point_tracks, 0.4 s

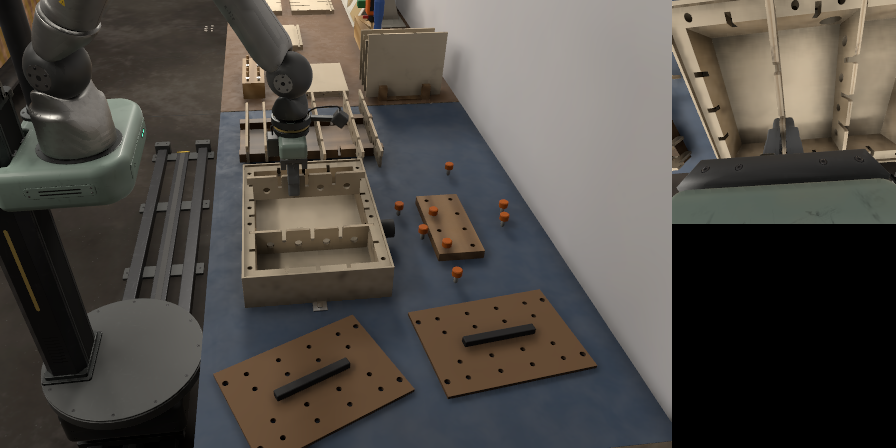R -80 -69 1103, -1 80 60, 12 60 -79, 5. Base. Camera 1458, 1 -80 -60
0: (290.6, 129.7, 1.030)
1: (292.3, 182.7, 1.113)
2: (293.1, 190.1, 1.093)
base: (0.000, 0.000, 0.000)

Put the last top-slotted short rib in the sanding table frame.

0: (292.1, 148.5, 1.052)
1: (293.7, 199.9, 1.132)
2: (294.4, 205.9, 1.116)
